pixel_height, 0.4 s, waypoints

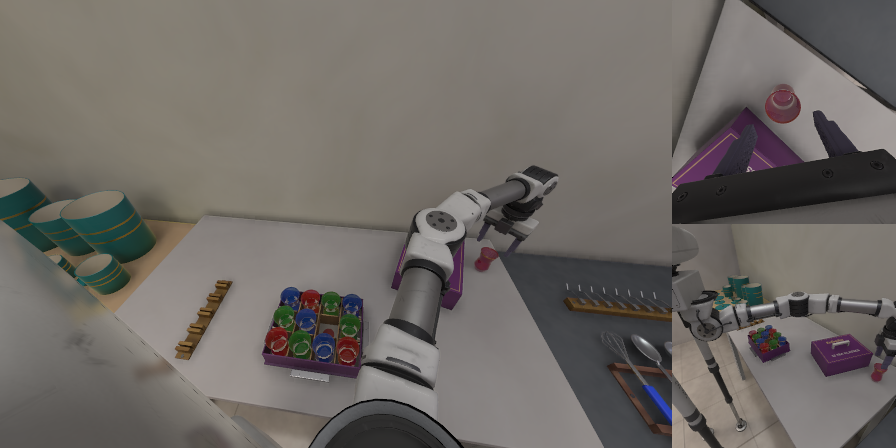R 495 508 489, 0 100 0, 61 0 -79, 72. Base. Camera 631, 0 65 76, 100 0 0

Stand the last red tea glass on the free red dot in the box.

R495243121501500499500 B500500500
